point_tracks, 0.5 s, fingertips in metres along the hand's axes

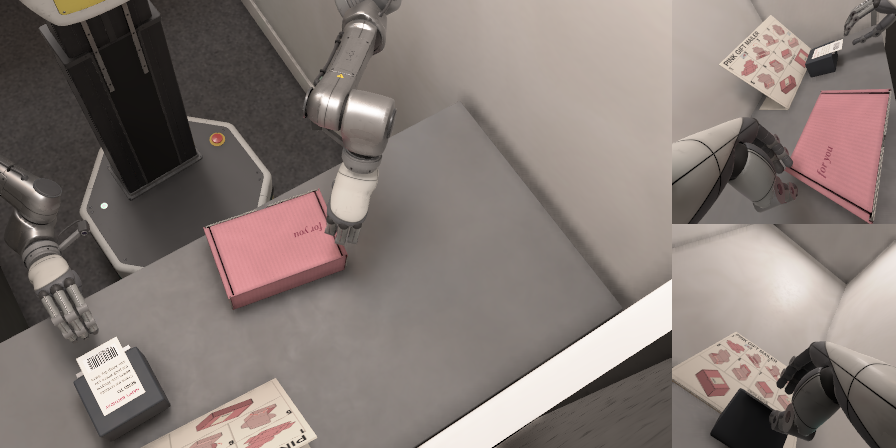R -432 179 1237, 46 88 11, 27 -2 -96, 32, tips 15 27 134, 24 75 135, 7 75 135, -11 76 131. L 9 -10 1286, -2 30 96, 22 -93 29, 22, tips 15 -32 134, 25 -69 136, 6 -69 135, -11 -70 132. Base. Camera 2170, 5 -39 -92
0: (53.0, 265.7, 1.223)
1: (88.6, 324.1, 1.261)
2: (86.5, 327.7, 1.212)
3 thumb: (0.015, 0.027, 0.134)
4 index: (0.024, 0.075, 0.135)
5 middle: (0.007, 0.075, 0.135)
6 ring: (-0.011, 0.076, 0.131)
10: (341.9, 195.4, 1.171)
11: (342.2, 206.9, 1.292)
12: (337.2, 228.1, 1.280)
13 thumb: (0.015, -0.032, 0.134)
14 index: (0.025, -0.069, 0.136)
15 middle: (0.006, -0.069, 0.135)
16 ring: (-0.011, -0.070, 0.132)
base: (0.000, 0.000, 0.000)

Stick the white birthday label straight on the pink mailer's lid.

0: (56.6, 270.1, 1.234)
1: (91.5, 328.0, 1.272)
2: (89.8, 331.7, 1.223)
3 thumb: (0.014, 0.026, 0.133)
10: (341.9, 195.5, 1.171)
11: (342.3, 206.9, 1.292)
12: (337.2, 228.3, 1.280)
13 thumb: (0.015, -0.031, 0.134)
14 index: (0.025, -0.070, 0.136)
15 middle: (0.007, -0.070, 0.135)
